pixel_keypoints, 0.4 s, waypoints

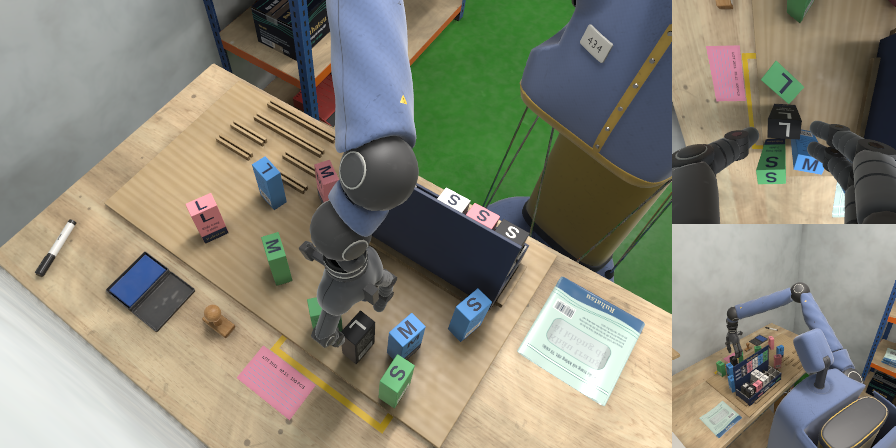R 31 151 900, 9 55 83, 66 -66 36, 65, tips 0 -44 177, 15 43 178, -15 43 178. Base. Camera 1916, -5 -51 -86

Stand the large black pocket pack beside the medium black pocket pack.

R513589508501669506535610508t500500500i500500500m500500500 B500500500
